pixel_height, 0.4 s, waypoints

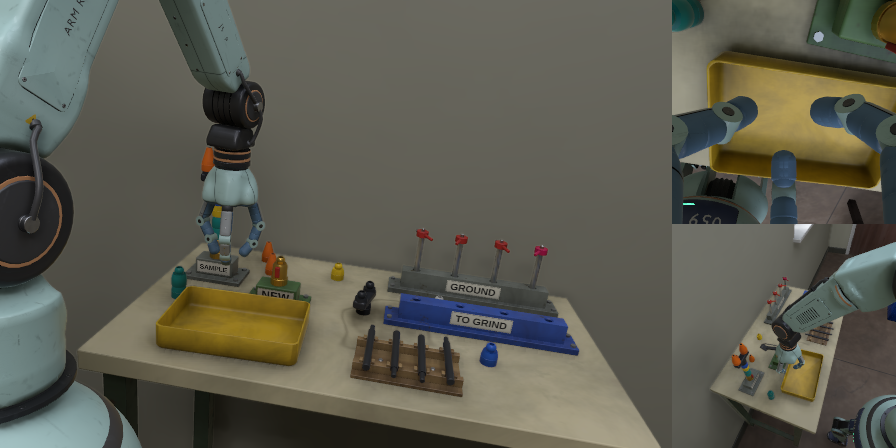R -150 344 851, 0 100 2, 90 1 -44, 40, tips 0 -28 147, 24 14 146, -24 14 146. Base. Camera 469, 3 31 95, 99 -10 0

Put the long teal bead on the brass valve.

R206249120499448500501t500500500i500500500m500500500
